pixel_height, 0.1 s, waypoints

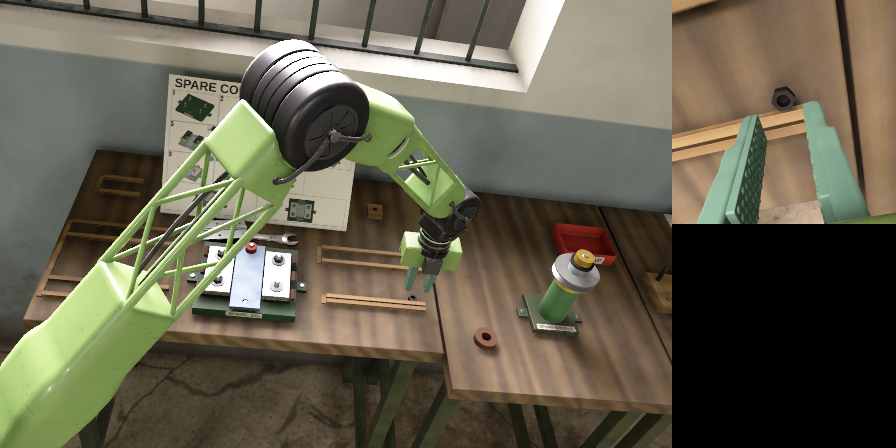R 319 965 862, 0 100 0, 100 0 1, 28. Base. Camera 1003, 11 68 73, 99 -15 0

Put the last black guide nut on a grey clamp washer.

R411298000500501500500 B499500500
